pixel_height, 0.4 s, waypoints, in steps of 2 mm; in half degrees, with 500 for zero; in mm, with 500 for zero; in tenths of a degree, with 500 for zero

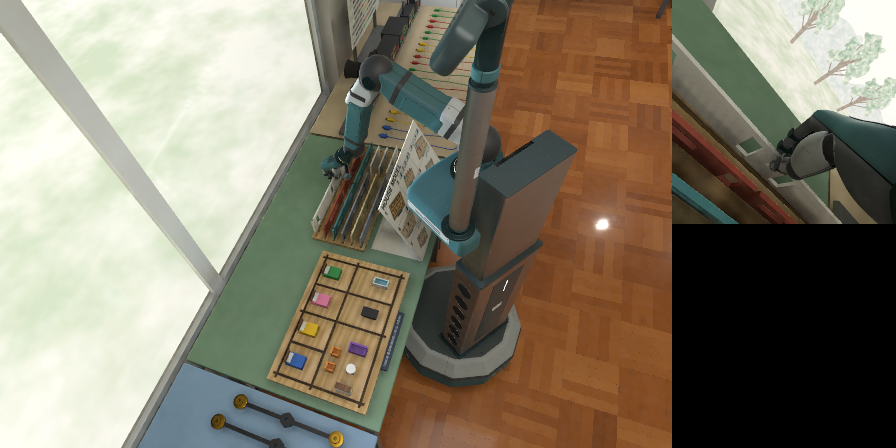R -173 1335 1149, 8 99 13, -93 3 35, 0, tips 16 41 125, 22 55 126, 4 55 126. Base. Camera 2203, -10 82 57, 99 12 0

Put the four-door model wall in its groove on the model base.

R320168494501485501500t502523489i498487495m501491495 B500500500
